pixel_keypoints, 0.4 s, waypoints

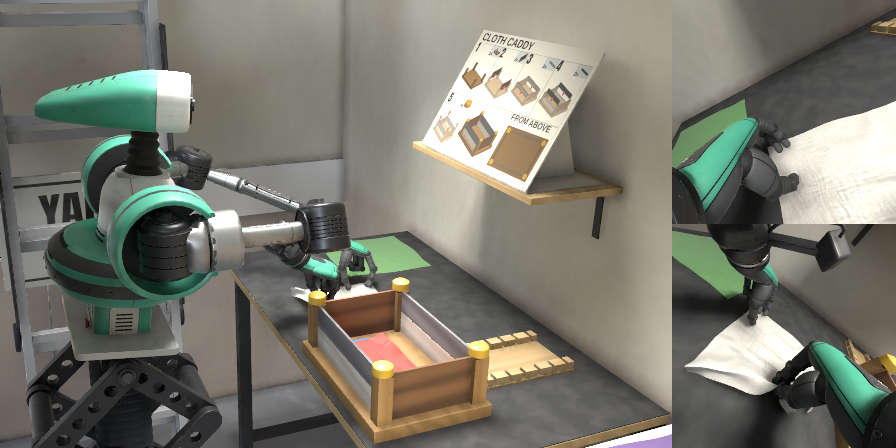R -32 181 1927, 5 91 41, 92 -20 33, 0, tips 14 39 125, 24 47 125, 7 49 125, -10 42 56, -22 42 51. L 58 155 2077, 9 99 12, -92 12 -36, 40, tips 15 -19 124, 24 -74 125, 6 -74 125, -10 -40 66, -21 -39 60. Base. Camera 1660, 2 -94 -34

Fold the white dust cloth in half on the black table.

R483532495486600498494596497t506540477i492482490m496479487r500500500l500500499 L517522501510592500533587502t500500500i500500500m500493501r500501500l500501500 B500500500
